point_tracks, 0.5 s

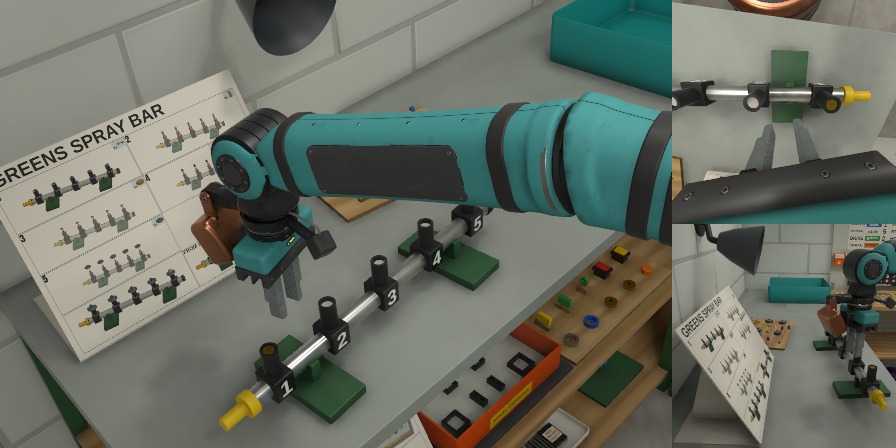R -65 99 954, 9 79 61, -48 57 -67, 27. Base. Camera 782, -10 -79 -61
0: (271.4, 226.2, 0.881)
1: (294.2, 287.4, 0.969)
2: (275.3, 310.2, 0.938)
base: (0.000, 0.000, 0.000)

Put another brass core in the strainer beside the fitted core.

0: (317.3, 169.0, 1.008)
1: (331.1, 226.4, 1.099)
2: (315.6, 244.8, 1.068)
